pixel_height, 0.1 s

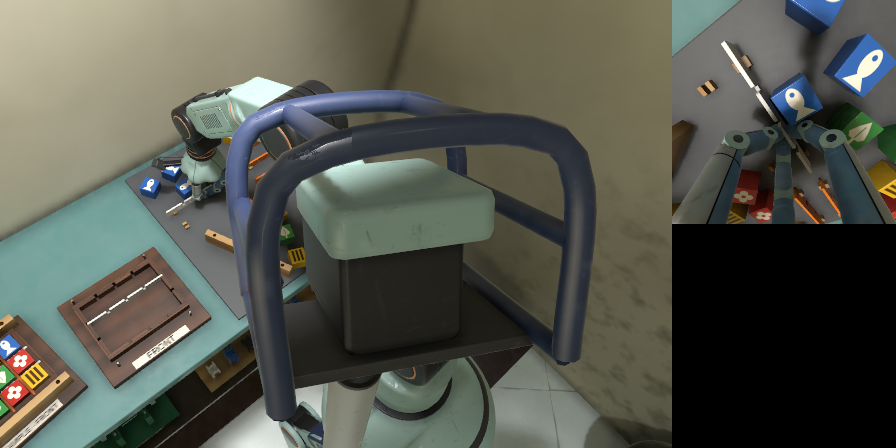R -156 1107 726, 0 100 1, 31 -1 95, 0, tips 0 -7 145, 10 5 146, -5 2 145. Base. Camera 1132, 11 85 51, 99 -12 0

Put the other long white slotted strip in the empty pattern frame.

R206189026500500500524t500520486i471484477m526485477 B500500500
